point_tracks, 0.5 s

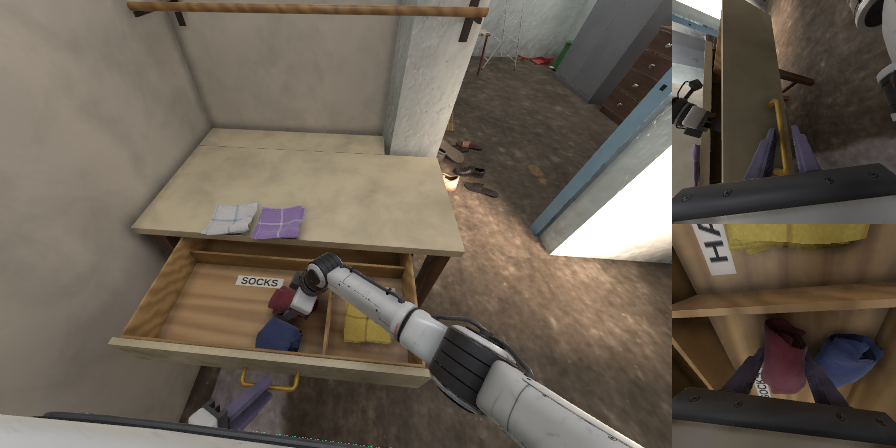R -123 229 736, -39 51 77, -30 72 -63, 70. L -164 386 587, 49 -13 86, -7 98 18, 28. Base. Head 6 49. Camera 1355, 0 -66 -75
0: (305.3, 288.8, 0.644)
1: (298.9, 288.1, 0.765)
2: (286.5, 316.2, 0.708)
10: (218.5, 432.1, 0.484)
11: (264.2, 397.6, 0.592)
12: (264.5, 379.7, 0.583)
base: (0.000, 0.000, 0.000)
head: (0.099, 0.850)

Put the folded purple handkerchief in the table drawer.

0: (308.2, 285.0, 0.620)
1: (301.6, 284.4, 0.742)
2: (288.6, 314.3, 0.684)
10: (211.9, 440.2, 0.470)
11: (259.8, 402.7, 0.578)
12: (259.9, 384.5, 0.569)
